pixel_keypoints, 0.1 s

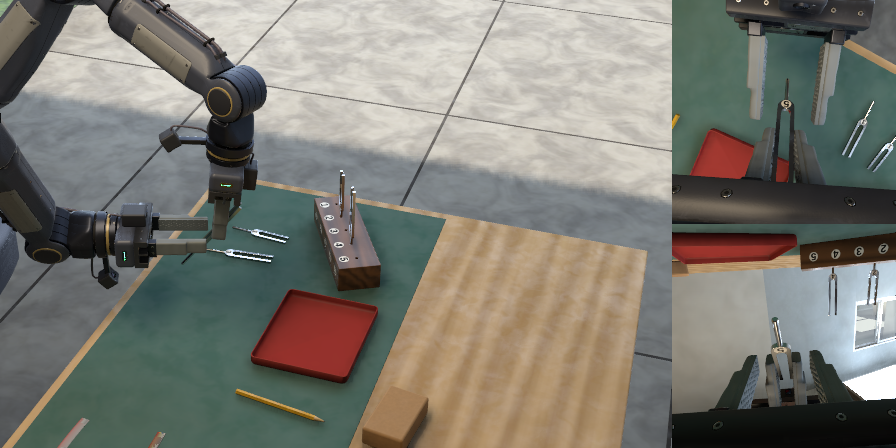R -207 16 1695, 100 0 7, -6 -54 84, 50. L -176 4 1688, -16 83 53, -7 -54 84, 18. Camera 1084, 2 -84 -54

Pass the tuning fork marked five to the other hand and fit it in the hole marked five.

R283515500361534500363496500 L394399500387495496386506505
